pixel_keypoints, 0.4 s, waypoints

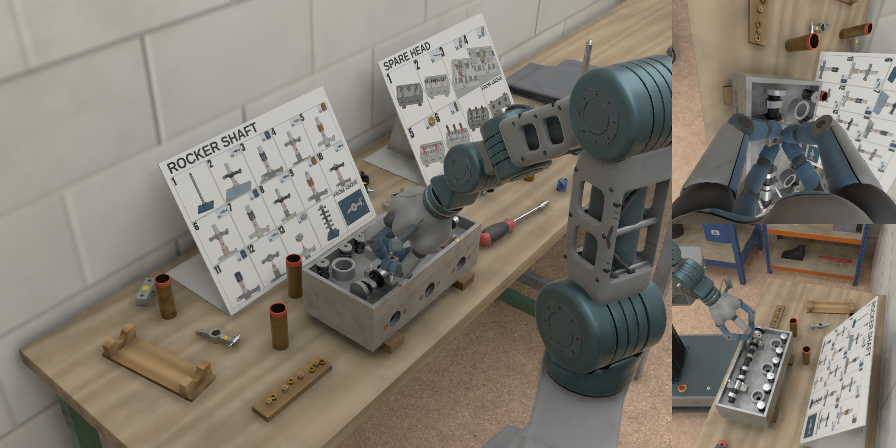R 84 47 1221, -42 48 77, -8 -86 50, 8, tips 0 -18 156, 10 0 152, 0 9 152, -22 0 157. Base. Camera 908, -1 -82 -57

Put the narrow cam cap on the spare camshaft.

R587494504551555505549539502t499511495i489500494m500490494r526504485
